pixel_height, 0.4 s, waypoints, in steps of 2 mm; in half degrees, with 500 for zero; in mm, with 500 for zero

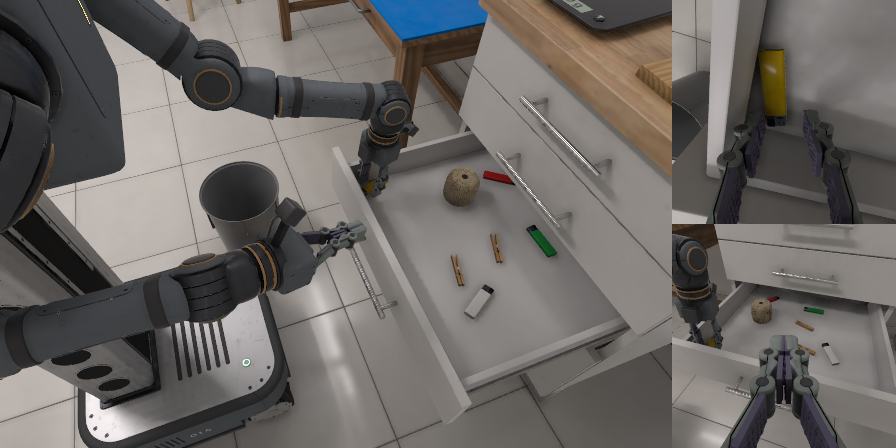R 24 509 352, 77 31 56, 59 0 -81, 0. L 79 735 648, -11 99 1, 60 7 -80, 36. Camera 1235, 0 81 58, 100 0 0

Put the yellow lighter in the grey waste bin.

R352231363 L365188238502500499500
